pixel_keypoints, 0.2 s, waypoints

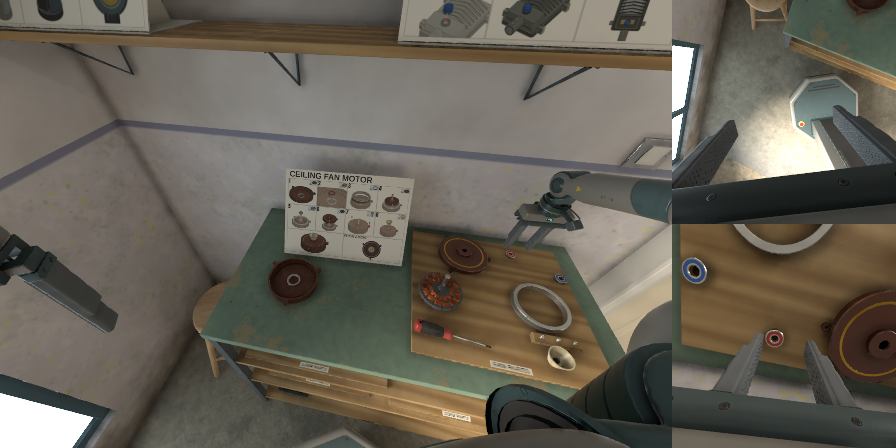R 606 70 850, 0 66 75, -99 -10 9, 55. L -359 136 310, 0 71 70, 96 -21 21, 128. Base. Camera 1592, 0 -71 -70

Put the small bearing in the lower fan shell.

R698500535689536531666531535 L117585499 B500500500
